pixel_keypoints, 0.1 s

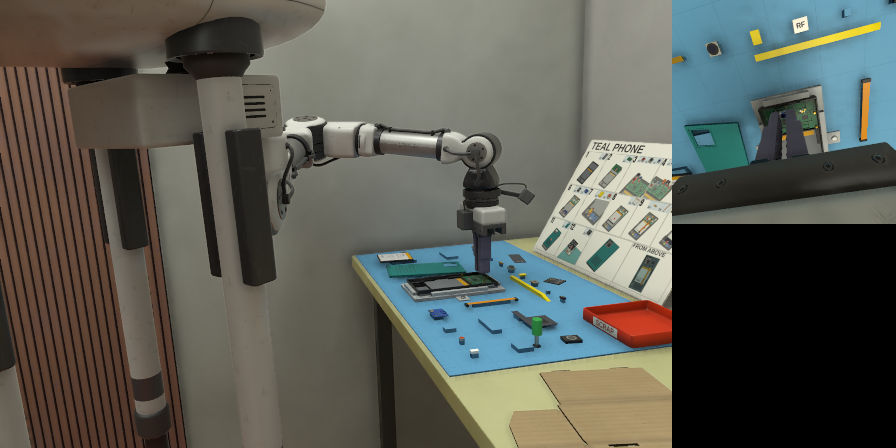R 286 81 1034, 7 98 20, 15 19 -97, 7. Base. Camera 346, -6 -98 -20

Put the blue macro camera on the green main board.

R640471504639559501644563506 B500500500
